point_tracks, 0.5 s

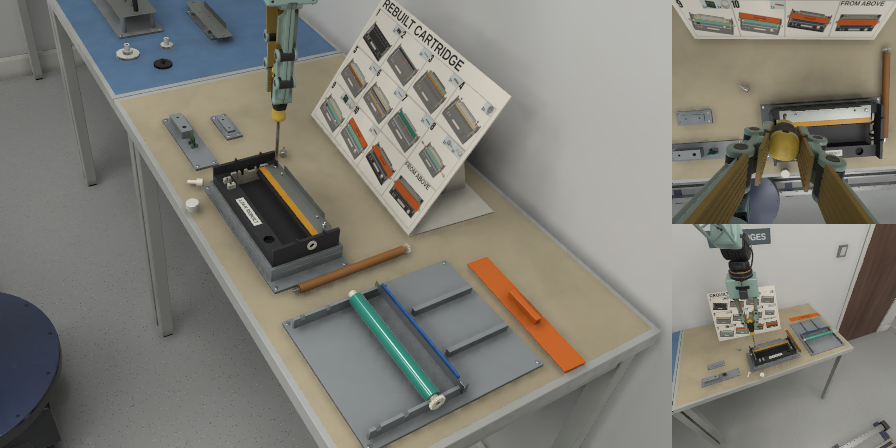R -96 -237 1155, -8 75 66, 32 65 -69, 30. Base. Camera 818, 8 -75 -66
0: (280.5, 15.7, 1.076)
1: (274.4, 75.5, 1.172)
2: (282.2, 90.5, 1.137)
base: (0.000, 0.000, 0.000)

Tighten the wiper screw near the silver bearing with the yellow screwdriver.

0: (281.3, 19.1, 1.078)
1: (285.5, 80.9, 1.171)
2: (272.5, 90.9, 1.143)
